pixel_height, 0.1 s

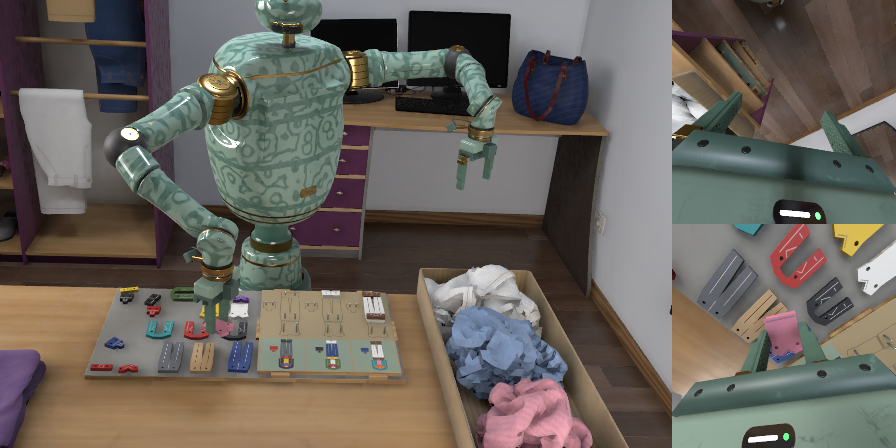R -207 959 1458, -2 100 0, 44 1 90, 39. L 422 803 1984, 0 100 0, 71 0 71, 110. Base. Camera 1042, 2 43 90, 100 -6 0

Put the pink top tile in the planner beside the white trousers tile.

R247319083500523499495 L473179239500500500500 B500500500
